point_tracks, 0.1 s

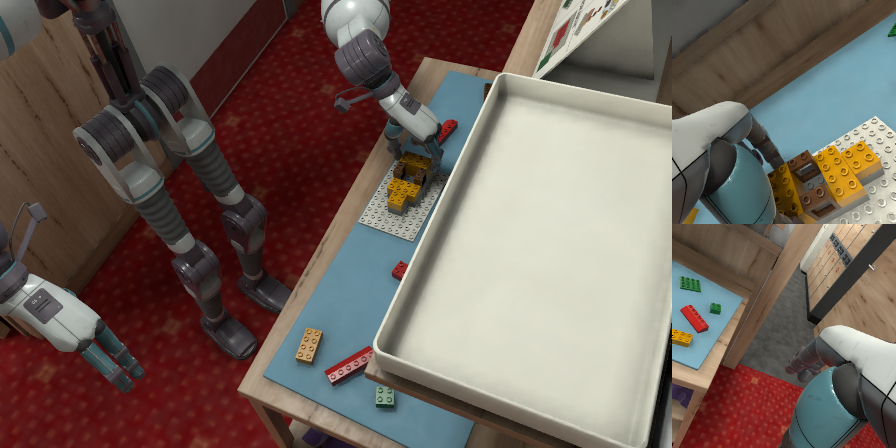R -360 193 967, 13 58 80, 78 44 -44, 119, tips 21 -14 152, 30 130 154, 6 130 155. L 170 -138 1342, 13 59 80, -87 -32 37, 41, tips 21 -16 153, 22 -98 155, 9 -56 79. Base. Camera 1096, -12 -58 -80
0: (63.3, 312.1, 0.871)
1: (73.1, 325.8, 0.998)
2: (129.3, 373.5, 0.936)
3: (0.021, -0.014, 0.152)
4: (0.030, 0.130, 0.154)
5: (0.006, 0.130, 0.155)
10: (413.5, 117.2, 1.247)
11: (402.0, 154.0, 1.354)
12: (428.2, 161.9, 1.331)
13: (0.021, -0.016, 0.153)
14: (0.022, -0.098, 0.155)
15: (0.009, -0.056, 0.079)
base: (0.000, 0.000, 0.000)

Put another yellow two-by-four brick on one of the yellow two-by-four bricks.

0: (63.5, 312.3, 0.871)
1: (73.2, 326.0, 0.998)
2: (129.4, 373.7, 0.937)
3: (0.021, -0.013, 0.152)
10: (411.9, 113.0, 1.231)
11: (399.9, 149.8, 1.340)
12: (427.4, 159.3, 1.314)
13: (0.021, -0.012, 0.153)
14: (0.022, -0.102, 0.155)
15: (0.009, -0.055, 0.081)
